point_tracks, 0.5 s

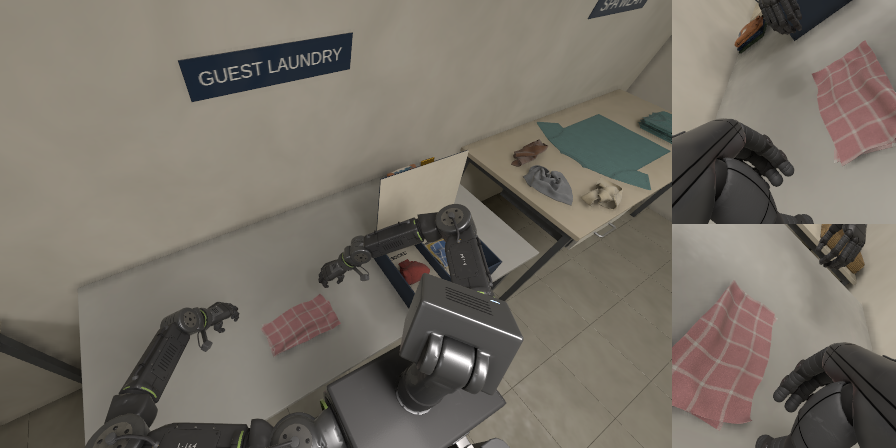R -12 212 1093, 0 57 82, -97 21 -14, 30, tips 13 19 104, 18 61 105, 3 61 105, -11 61 102, -23 62 92. L -341 317 969, -4 63 77, -60 60 -53, 34, tips 13 -16 105, 18 -63 105, 3 -63 105, -10 -63 102, -23 -64 91. Base. Camera 1116, 5 -64 -77
0: (331.5, 267.0, 0.995)
1: (338.4, 280.5, 1.097)
2: (325.0, 283.7, 1.090)
3: (0.013, 0.019, 0.104)
4: (0.018, 0.061, 0.105)
5: (0.003, 0.061, 0.105)
6: (-0.011, 0.061, 0.102)
7: (-0.023, 0.062, 0.092)
10: (218.0, 307.0, 0.876)
11: (220.8, 329.5, 0.955)
12: (234.2, 316.4, 0.983)
13: (0.013, -0.016, 0.105)
14: (0.018, -0.063, 0.105)
15: (0.003, -0.063, 0.105)
16: (-0.010, -0.063, 0.102)
17: (-0.023, -0.064, 0.091)
base: (0.000, 0.000, 0.000)

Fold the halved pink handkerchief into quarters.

0: (329.2, 266.2, 1.012)
1: (335.1, 283.3, 1.105)
2: (324.5, 282.2, 1.108)
3: (0.013, 0.031, 0.102)
4: (0.018, 0.052, 0.104)
5: (0.003, 0.056, 0.105)
6: (-0.011, 0.059, 0.102)
7: (-0.023, 0.061, 0.092)
10: (218.0, 307.0, 0.876)
11: (220.8, 329.6, 0.954)
12: (234.2, 316.4, 0.983)
14: (0.018, -0.063, 0.106)
